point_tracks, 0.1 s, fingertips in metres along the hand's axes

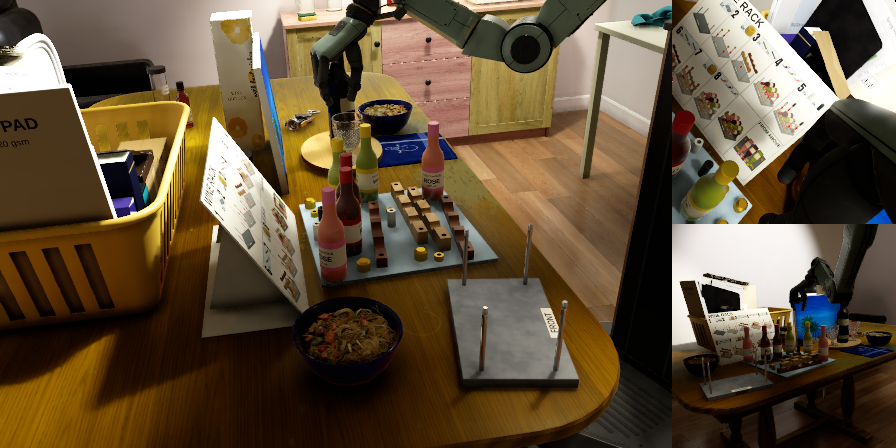R 7 -283 1350, 6 88 48, -89 26 -36, 20, tips 20 28 149, 20 82 150, 8 52 89, -13 48 80. Base. Camera 666, -6 -88 -47
0: (334.9, 40.0, 1.293)
1: (346.2, 93.6, 1.357)
2: (330.2, 96.9, 1.343)
3 thumb: (0.020, 0.028, 0.149)
4 index: (0.020, 0.082, 0.150)
5 middle: (0.008, 0.052, 0.089)
6 ring: (-0.013, 0.048, 0.080)
base: (0.000, 0.000, 0.000)

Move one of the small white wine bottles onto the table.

0: (330.2, 49.6, 1.272)
1: (341.2, 103.8, 1.336)
2: (326.2, 106.9, 1.323)
3 thumb: (0.020, 0.031, 0.149)
4 index: (0.020, 0.080, 0.150)
5 middle: (0.008, 0.053, 0.089)
6 ring: (-0.014, 0.048, 0.080)
